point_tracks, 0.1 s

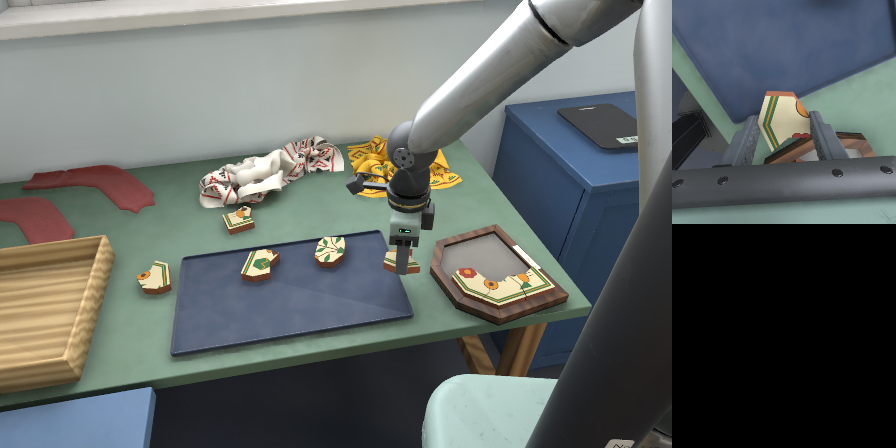R 119 58 826, 3 77 63, 17 -63 76, 52. Base. Camera 650, -3 -77 -63
0: (406.3, 201.4, 0.750)
1: (400.2, 269.2, 0.799)
2: (402.6, 242.0, 0.854)
base: (0.000, 0.000, 0.000)

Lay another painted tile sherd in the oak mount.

0: (420.1, 198.1, 0.756)
1: (408.7, 262.8, 0.811)
2: (420.0, 241.7, 0.853)
